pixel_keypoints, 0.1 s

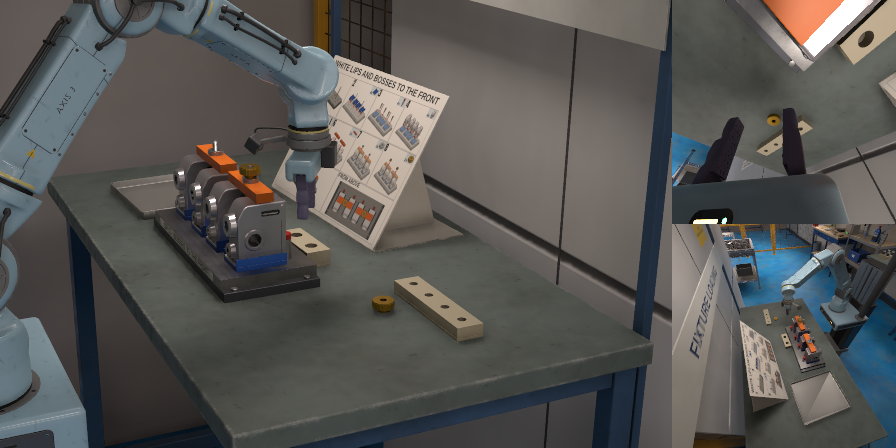R -42 -37 1753, 0 94 33, 16 -33 93, 46. Base. Camera 707, 0 -94 -33

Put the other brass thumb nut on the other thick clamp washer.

R479369497484490497476470497
